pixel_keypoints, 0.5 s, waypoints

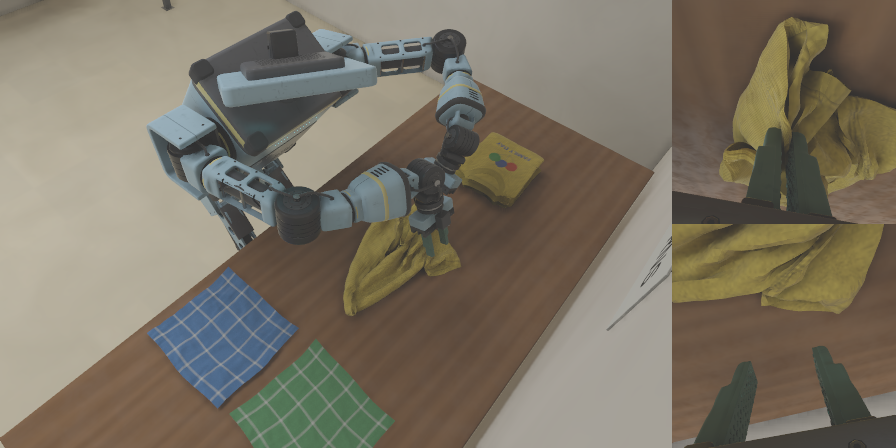R 256 54 1240, 25 79 56, 72 -54 43, 45. L 242 -57 1385, -42 78 46, 66 62 -44, 6. Base. Camera 1903, 4 -61 -79

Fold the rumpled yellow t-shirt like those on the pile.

R597472525600538520613516522 L607414506588472501579460504
